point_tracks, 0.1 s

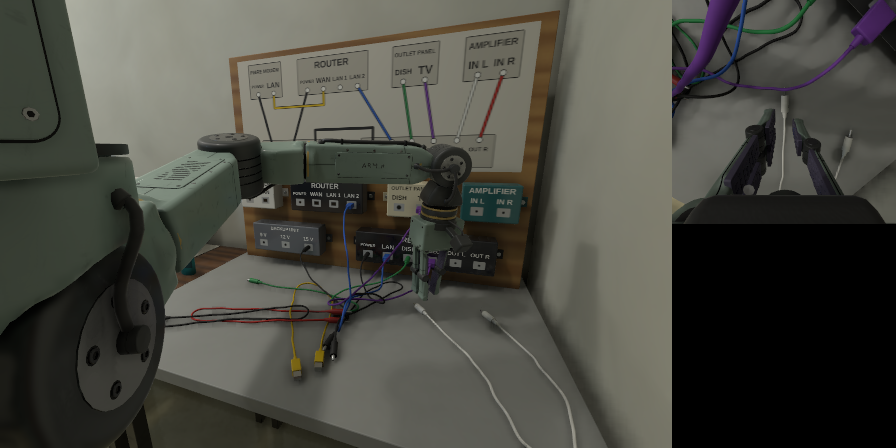R 187 128 615, -2 94 35, 95 -9 28, 22. Base. Camera 1130, -2 -97 -25
0: (434.8, 231.3, 0.573)
1: (417.8, 287.4, 0.609)
2: (435.6, 284.5, 0.621)
base: (0.000, 0.000, 0.000)

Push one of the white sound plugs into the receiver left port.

0: (434.8, 233.5, 0.574)
1: (417.9, 289.4, 0.610)
2: (435.6, 286.3, 0.622)
